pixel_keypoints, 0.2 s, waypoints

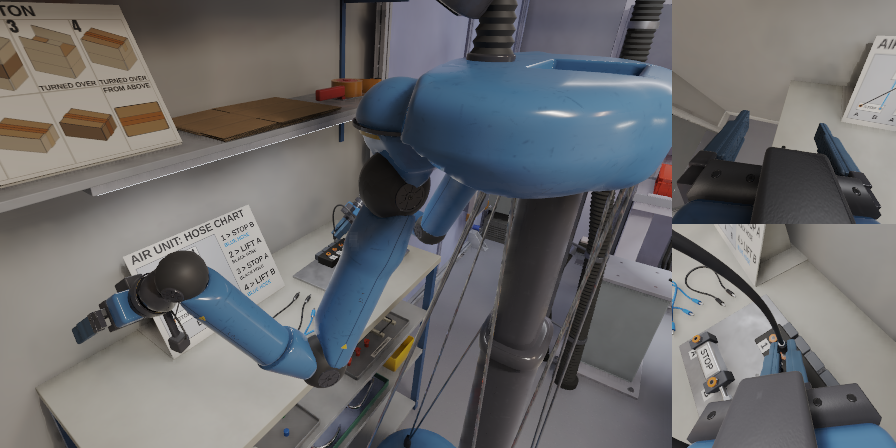R 4 37 1469, -66 75 0, -48 -42 77, 11. L -395 173 704, -75 43 50, 49 -15 86, 94. Base. Camera 810, 0 -89 -45

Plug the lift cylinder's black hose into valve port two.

R522484504501521504499518499 L311611500 B500500500
